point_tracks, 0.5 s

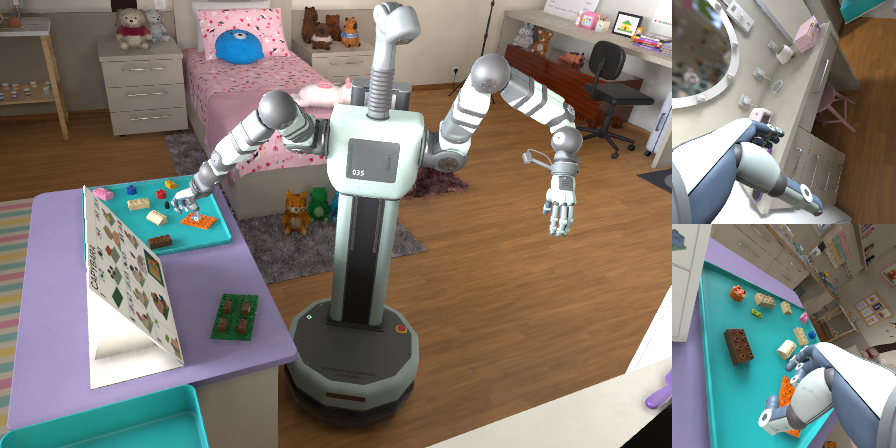R -439 -20 1527, -10 84 54, -84 -36 41, 25, tips 14 14 91, 13 65 92, 6 36 62, -8 34 55. L 534 -7 1291, -6 84 53, 12 -53 84, 81, tips 13 10 103, 18 -89 104, 3 -90 105, -11 -90 102. Base. Camera 1688, 6 -84 -53
0: (183.5, 180.4, 1.463)
1: (191.5, 219.0, 1.518)
2: (180.5, 213.7, 1.536)
3: (0.014, 0.014, 0.091)
4: (0.013, 0.065, 0.092)
5: (0.006, 0.036, 0.062)
6: (-0.008, 0.034, 0.055)
10: (563.7, 177.5, 1.227)
11: (544.7, 210.2, 1.334)
12: (553.9, 231.2, 1.249)
13: (0.013, 0.010, 0.103)
14: (0.018, -0.089, 0.104)
15: (0.003, -0.090, 0.105)
16: (-0.011, -0.090, 0.102)
base: (0.000, 0.000, 0.000)

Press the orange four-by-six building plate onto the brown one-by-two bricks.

0: (193.8, 171.7, 1.546)
1: (198.3, 209.3, 1.597)
2: (193.9, 202.2, 1.628)
4: (0.014, 0.065, 0.092)
10: (563.7, 177.5, 1.227)
11: (544.8, 210.1, 1.334)
12: (554.0, 231.2, 1.249)
